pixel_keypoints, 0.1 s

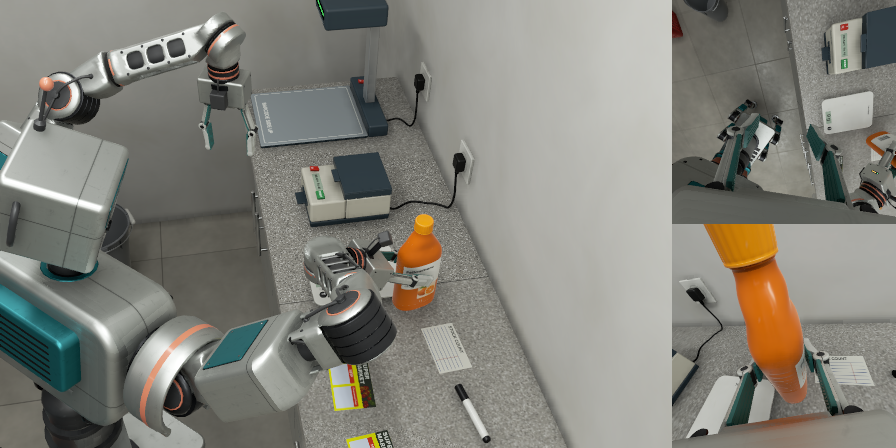R 177 101 1659, 76 11 64, 45 63 -64, 58. L -233 -176 1655, -3 72 69, 98 16 -13, 82. Camera 1364, 3 -72 -69

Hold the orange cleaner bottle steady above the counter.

R522549507544531512566558519 L390312500
